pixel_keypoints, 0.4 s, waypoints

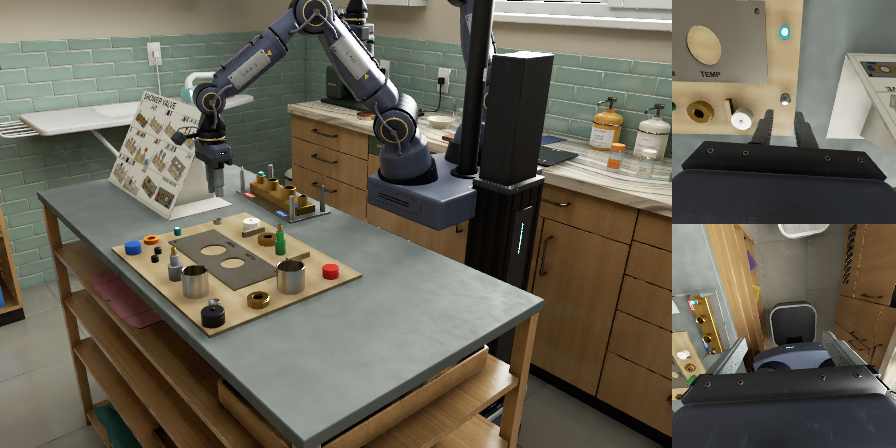R 57 -482 1730, -1 92 38, 76 -24 60, 110. L -297 -85 1409, -1 92 39, -60 -31 74, 30. Base. Camera 563, 1 -92 -38

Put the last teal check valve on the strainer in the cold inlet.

R518201500 L335400456337469458344478457 B500500500
